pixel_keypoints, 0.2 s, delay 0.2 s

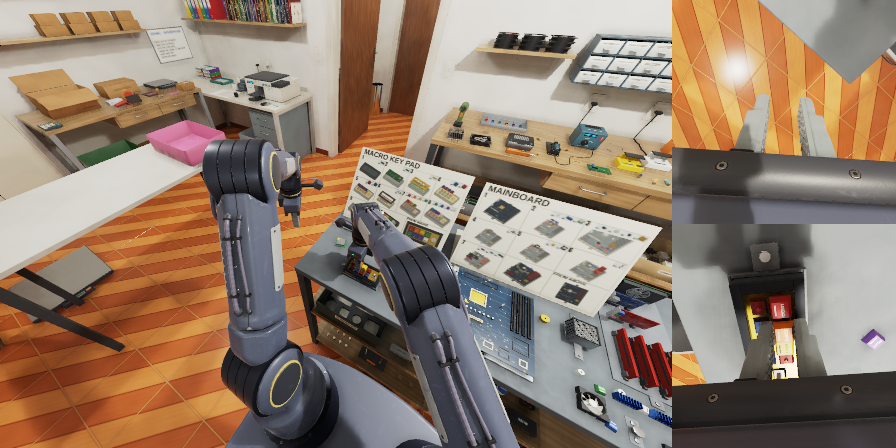R 82 132 775, 0 70 71, 52 -61 60, 17. L -139 -14 794, 0 70 72, 6 72 -70, 24. Base. Camera 695, 0 -70 -72

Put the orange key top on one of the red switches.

R526523502519564497526548508 L455453500 B500500500
